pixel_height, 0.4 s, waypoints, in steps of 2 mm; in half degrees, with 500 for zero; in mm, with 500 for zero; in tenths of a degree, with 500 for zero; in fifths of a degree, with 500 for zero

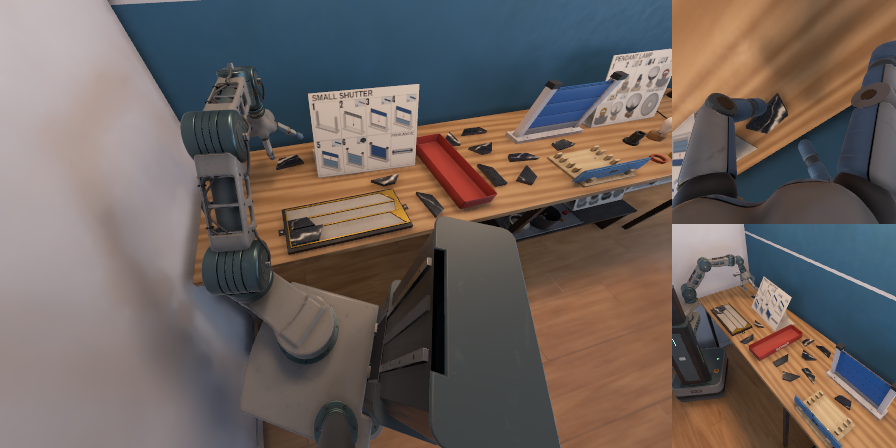R -254 523 735, -1 97 24, -32 -23 92, 68, tips 0 -44 158, 124 0 138, 0 43 158, -124 0 138. Base. Head -74 54. Camera 1402, 0 81 58, 100 0 0

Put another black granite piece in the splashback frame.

R285151410473495498501t500501500i500500500m500501500r500500500 B500500500
